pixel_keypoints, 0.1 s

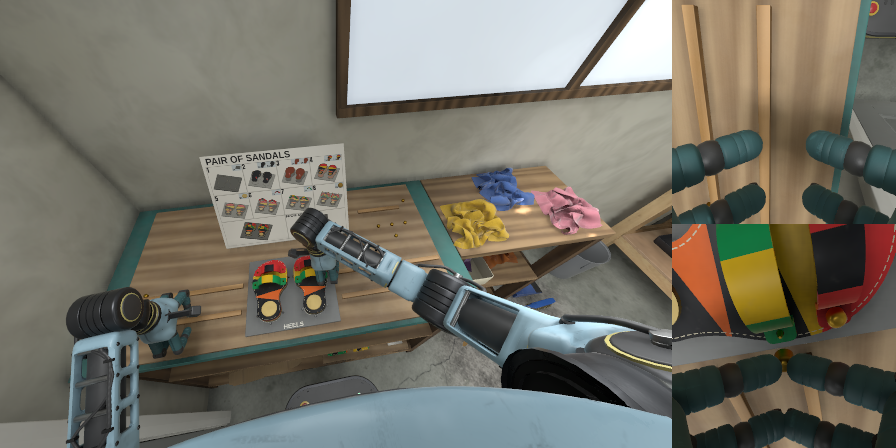R -13 138 710, 21 59 78, 4 -80 60, 2, tips 19 -9 108, 19 10 109, -19 5 108, -19 -5 107. L -363 238 573, -3 45 89, 18 88 -44, 22, tips 19 19 109, 19 -19 108, -19 -19 109, -19 19 109. Base. Head -10 53. Camera 1564, 0 -60 -80

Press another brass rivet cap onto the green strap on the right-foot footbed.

R483539502493573506494567498t500507495i500489492m500491493r500509493 L315639500347663497349631503t500500500i500500500m500501500r500500500 B500500500 E500500
